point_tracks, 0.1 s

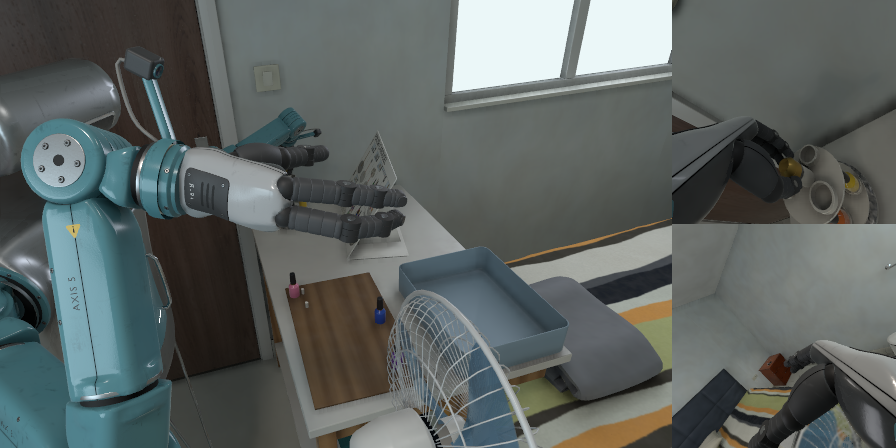R 12 -41 398, 85 -14 51, 51 46 -73, 96, tips 15 -12 123, 21 106 124, 4 106 125. L -167 -185 1554, 4 85 52, 53 42 -73, 25, tips 15 -27 124, 24 -66 125, 6 -67 125. Base. Camera 805, -5 -86 -50
0: (212.2, 189.9, 0.337)
1: (316.9, 152.8, 0.440)
2: (388.7, 205.1, 0.356)
3: (0.015, -0.012, 0.123)
4: (0.021, 0.106, 0.124)
5: (0.004, 0.106, 0.125)
10: (282.1, 134.5, 1.492)
11: (288.6, 170.6, 1.538)
12: (282.6, 166.1, 1.571)
13: (0.015, -0.027, 0.124)
14: (0.024, -0.066, 0.125)
15: (0.006, -0.067, 0.125)
base: (0.000, 0.000, 0.000)

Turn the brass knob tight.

0: (212.1, 190.0, 0.337)
1: (316.7, 152.8, 0.440)
2: (388.7, 205.0, 0.356)
10: (282.5, 134.4, 1.492)
11: (288.0, 169.6, 1.545)
12: (283.1, 167.1, 1.563)
13: (0.016, -0.030, 0.124)
14: (0.024, -0.063, 0.125)
15: (0.006, -0.065, 0.125)
